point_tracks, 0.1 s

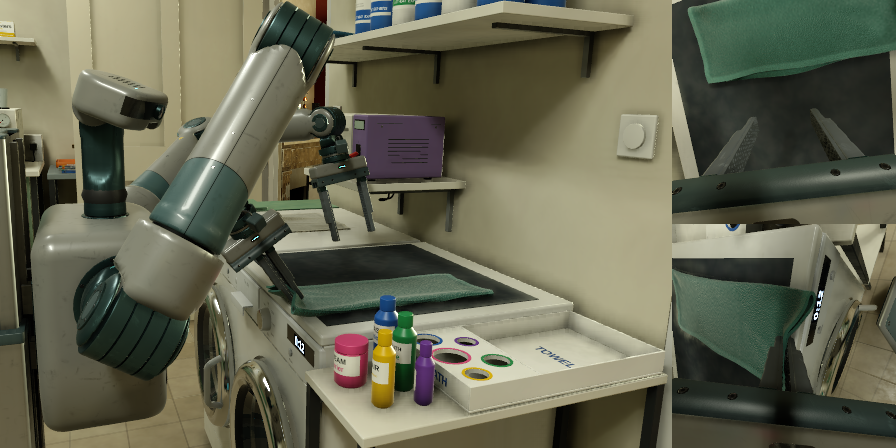R -82 140 1189, 50 78 38, -77 60 -21, 5. L 40 17 1411, 23 97 8, -91 25 -34, 80. Base. Camera 452, 3 -98 -19
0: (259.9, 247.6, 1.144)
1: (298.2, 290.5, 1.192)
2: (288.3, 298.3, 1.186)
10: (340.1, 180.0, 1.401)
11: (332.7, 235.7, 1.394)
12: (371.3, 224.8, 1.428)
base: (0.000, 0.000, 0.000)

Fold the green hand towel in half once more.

0: (263.3, 239.7, 1.143)
1: (299.9, 284.1, 1.190)
2: (291.8, 290.4, 1.186)
10: (340.0, 179.9, 1.401)
11: (332.5, 235.6, 1.394)
12: (371.1, 224.7, 1.428)
